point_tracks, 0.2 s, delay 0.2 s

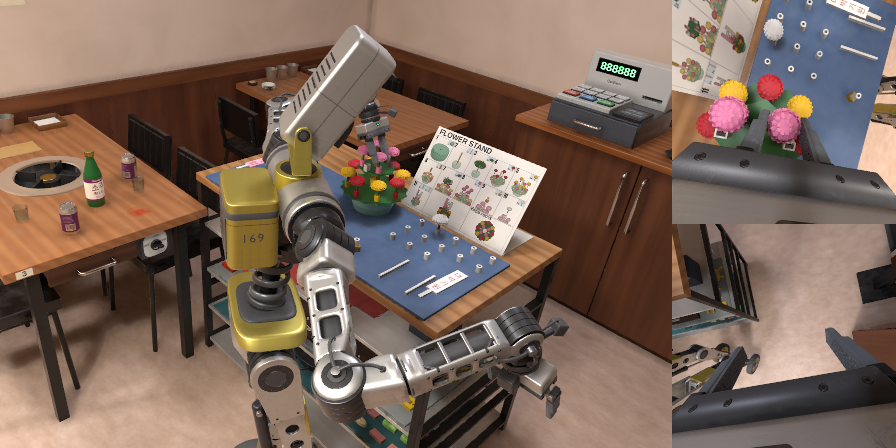R 335 302 1079, 24 65 72, 68 41 -60, 110. L 143 -214 1923, 26 94 23, -68 35 -64, 41. Base. Camera 1000, 7 -86 -51
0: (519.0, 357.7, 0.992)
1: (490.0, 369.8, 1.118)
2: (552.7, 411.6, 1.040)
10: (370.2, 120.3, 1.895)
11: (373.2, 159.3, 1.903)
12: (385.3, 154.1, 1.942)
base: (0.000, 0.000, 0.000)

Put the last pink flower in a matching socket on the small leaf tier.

0: (519.0, 357.6, 0.992)
1: (490.0, 369.7, 1.118)
2: (552.6, 411.5, 1.040)
10: (370.2, 120.3, 1.895)
11: (371.7, 159.9, 1.898)
12: (386.7, 153.4, 1.947)
